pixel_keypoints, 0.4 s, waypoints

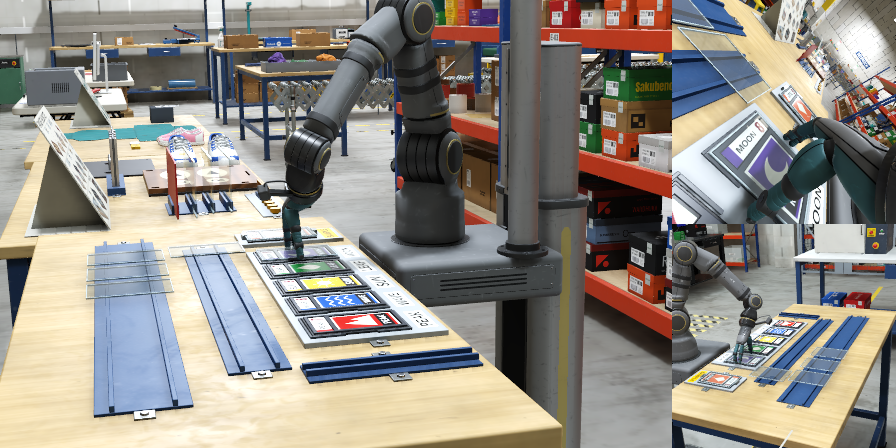R -73 42 1823, 5 97 22, -22 -20 95, 81, tips 13 -13 102, 18 87 105, 3 88 105. Base. Camera 423, -2 -98 -20

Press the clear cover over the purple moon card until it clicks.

R453427500462533504454519495t500518503i500488501m500489500 B500500500
